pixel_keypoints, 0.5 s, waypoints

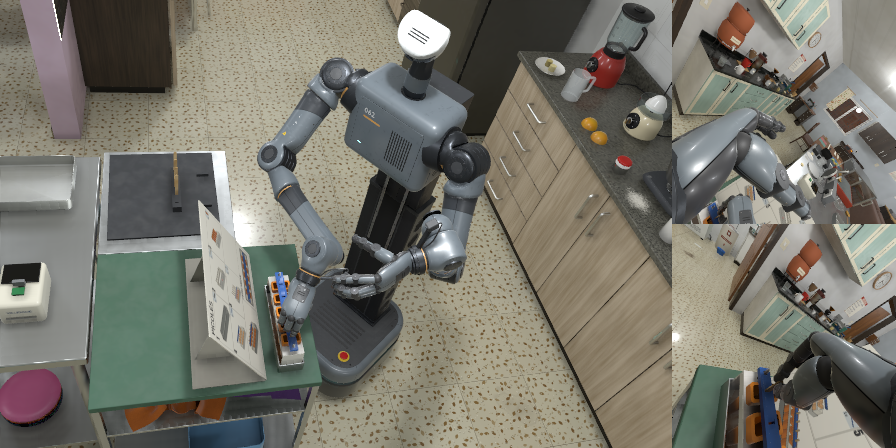R -114 273 1517, -31 73 62, -27 55 -79, 0, tips 16 36 123, 24 52 125, 6 45 65, -13 42 58. L 26 79 1260, -94 -27 23, 35 -76 55, 96, tips 17 13 122, 29 -106 123, 6 -107 125, -18 -107 121. Base. Camera 2351, 17 -64 -75

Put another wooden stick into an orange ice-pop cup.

R469605493458643497454656490t501490500i501514500m500499508r500498507 B500500500
